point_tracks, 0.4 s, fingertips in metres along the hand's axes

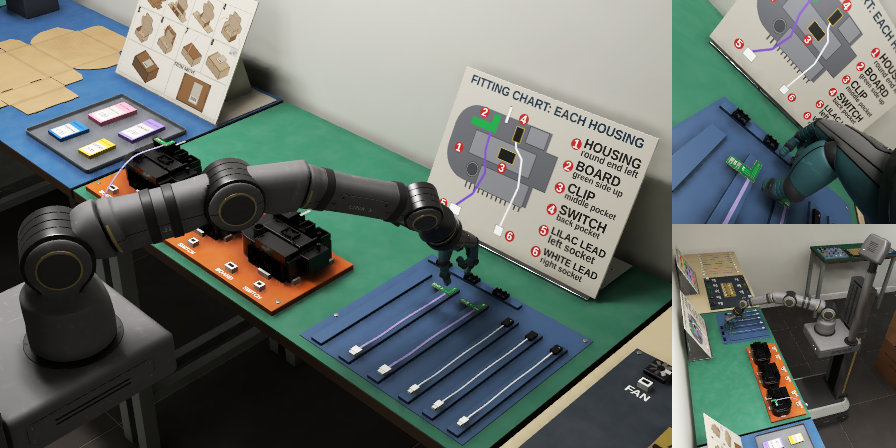R 214 88 1745, 1 84 55, 80 -34 50, 21, tips 12 16 104, 13 63 105, 6 36 63. Base. Camera 1079, -1 -84 -55
0: (460.4, 215.8, 1.680)
1: (447.9, 277.5, 1.735)
2: (465.2, 268.9, 1.756)
3 thumb: (0.012, 0.016, 0.104)
4 index: (0.013, 0.063, 0.105)
5 middle: (0.006, 0.036, 0.063)
base: (0.000, 0.000, 0.000)

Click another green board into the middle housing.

0: (453.7, 223.4, 1.697)
1: (441.4, 284.3, 1.752)
2: (458.9, 275.7, 1.773)
